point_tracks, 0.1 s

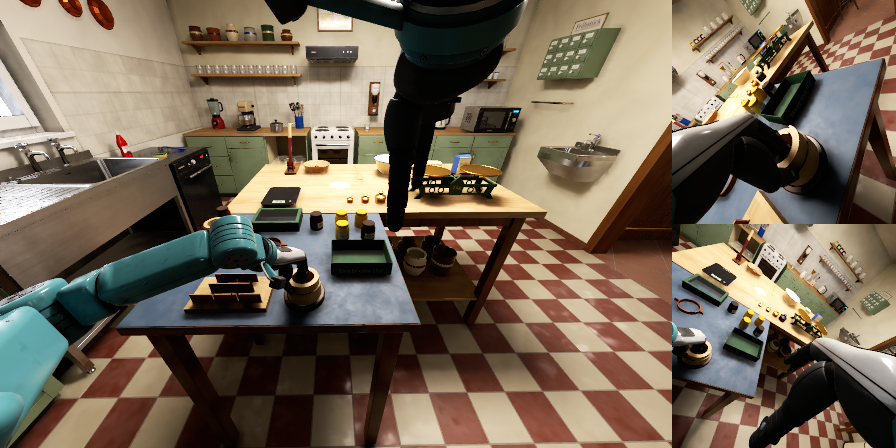R 74 -33 247, 0 86 51, 36 -47 80, 96, tips 15 -12 123, 21 106 124, 4 106 125. L -98 150 538, 2 85 53, -48 47 -74, 8, tips 15 -35 124, 24 -58 125, 7 -58 125. Camera 473, 0 -86 -51
0: (424.2, 59.3, 0.187)
1: (394.5, 216.7, 0.201)
2: (407.6, 177.1, 0.294)
3: (0.015, -0.012, 0.123)
4: (0.021, 0.106, 0.124)
5: (0.004, 0.106, 0.125)
10: (287.4, 245.5, 0.475)
11: (290.5, 289.3, 0.527)
12: (297.7, 281.4, 0.548)
13: (0.015, -0.035, 0.124)
14: (0.024, -0.058, 0.125)
15: (0.007, -0.058, 0.125)

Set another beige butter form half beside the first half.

10: (287.1, 244.7, 0.477)
11: (291.3, 287.2, 0.533)
12: (296.5, 281.6, 0.548)
13: (0.016, -0.044, 0.121)
14: (0.023, -0.053, 0.123)
15: (0.006, -0.054, 0.123)
